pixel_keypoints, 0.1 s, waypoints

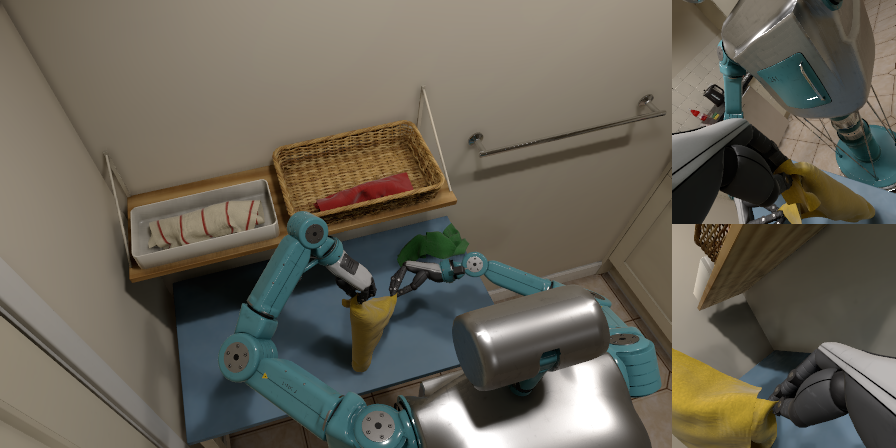R 159 187 1353, -67 74 -6, -68 -56 47, 0, tips 12 47 123, 22 48 125, 6 53 127. L 41 167 1151, 3 61 79, -94 -24 22, 0, tips 12 -51 120, 20 -53 124, 4 -57 125. Base. Camera 1386, -3 -61 -79

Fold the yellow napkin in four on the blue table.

R601532470577590486569580489t509533480i496476486m499484491 L513577516510615515518620514t508478486i500520489m501511495 B500500500
